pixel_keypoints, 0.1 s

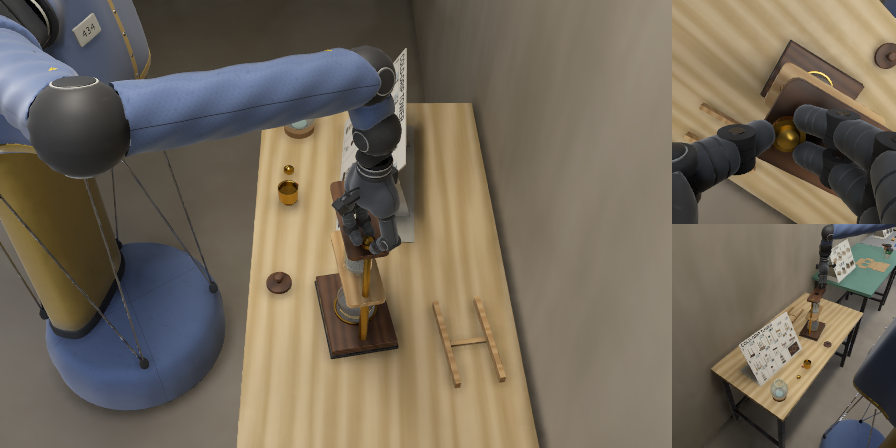R 61 27 1382, -1 65 76, -60 -61 51, 13, tips 0 -18 176, 15 16 177, -15 18 178. Base. Camera 1421, 1 -66 -75

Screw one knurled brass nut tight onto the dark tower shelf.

R534454500533526502531514499t500510496i500493497m500493498 B500500500
